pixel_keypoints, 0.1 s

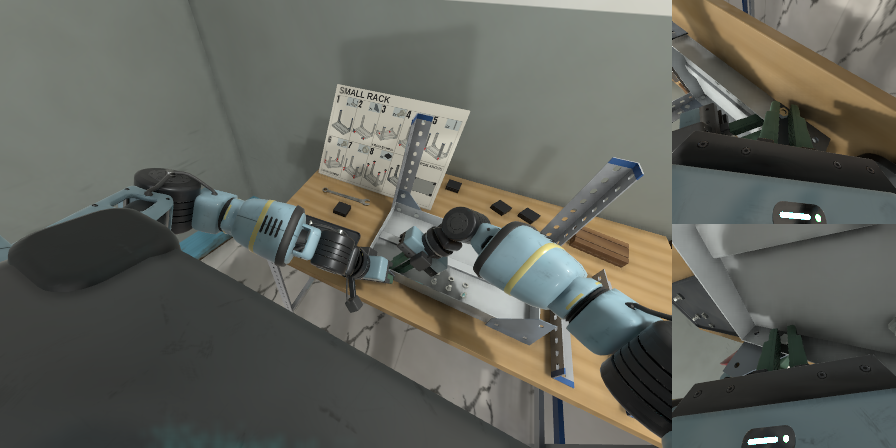R 146 114 633, -56 53 64, 75 65 12, 12. L 121 135 617, 61 39 69, -75 2 66, 13. Base. Head 28 49. Camera 576, 0 -66 -75

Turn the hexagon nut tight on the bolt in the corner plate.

R593532500552561501558569499 L533564469545578490552581509 B500500500
